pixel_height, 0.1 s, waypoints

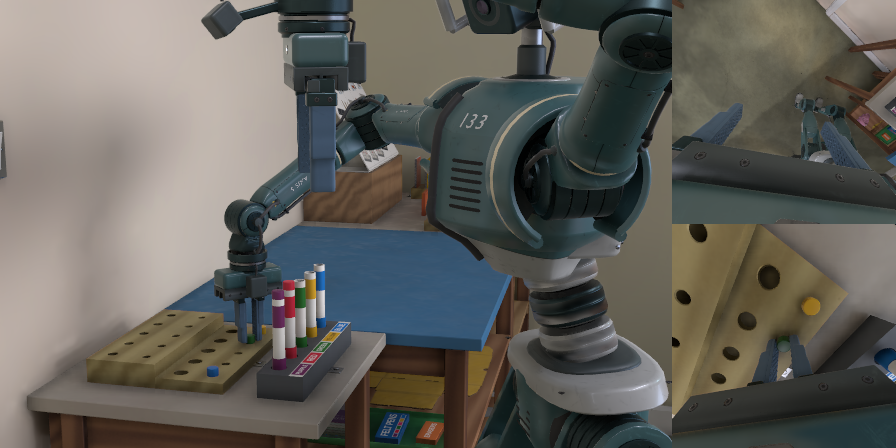R -156 535 1726, 0 100 0, 87 0 50, 18. L -20 127 914, 0 100 0, -12 0 99, 110. Base. Camera 563, 0 19 98, 100 1 0

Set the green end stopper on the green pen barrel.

R248311068500500500482 L314168436 B500500500
